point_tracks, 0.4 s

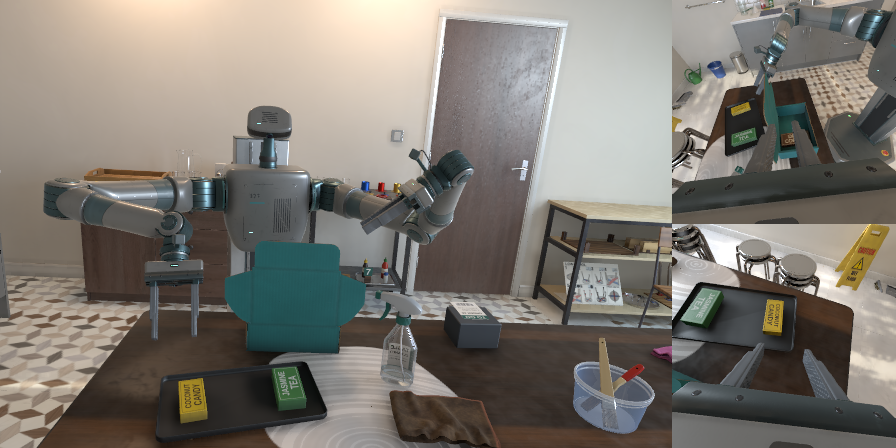R -365 245 1019, 14 91 -39, -96 2 -29, 72. L 79 5 1132, -83 55 10, -6 -26 97, 30. Base. Camera 617, 7 -97 -25
0: (173.8, 280.5, 1.066)
1: (195.0, 329.7, 1.033)
2: (151.7, 333.3, 1.006)
10: (406.6, 198.5, 1.121)
11: (365.1, 222.6, 1.156)
12: (367.6, 227.7, 1.109)
base: (0.000, 0.000, 0.000)

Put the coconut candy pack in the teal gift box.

0: (183.7, 304.7, 0.983)
1: (209.1, 357.5, 0.946)
2: (162.0, 363.2, 0.913)
10: (406.6, 198.3, 1.121)
11: (365.1, 222.4, 1.156)
12: (367.5, 227.6, 1.108)
